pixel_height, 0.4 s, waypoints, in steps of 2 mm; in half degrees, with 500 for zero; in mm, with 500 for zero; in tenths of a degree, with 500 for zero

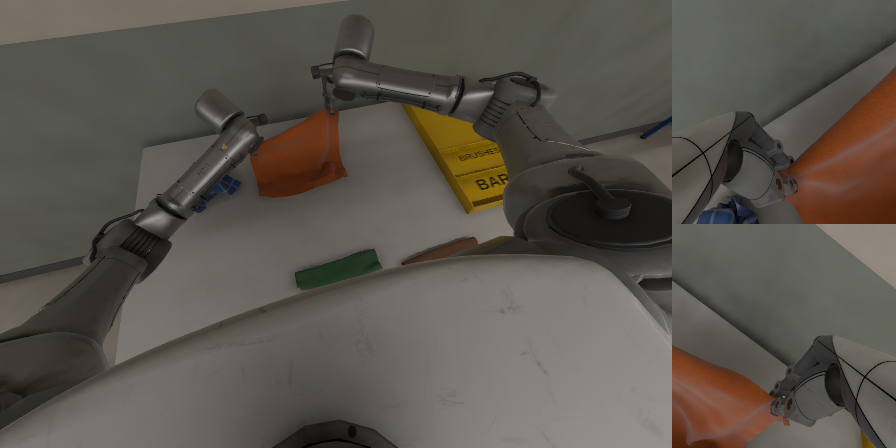R -15 468 625, -2 100 -6, -32 6 95, 0, tips 17 43 135, 26 53 135, 6 52 136, -11 47 60. L -269 552 540, 5 100 -4, 32 -6 -95, 0, tips 17 -40 135, 27 -52 135, 7 -52 135, -11 -47 60. Base. Camera 1461, 0 90 43, 100 0 0

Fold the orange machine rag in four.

R327106485497500499500t503521493i496490496m500491495r500500500 L253144444497500499500t502480493i496509496m498509495r500500500 B500500500
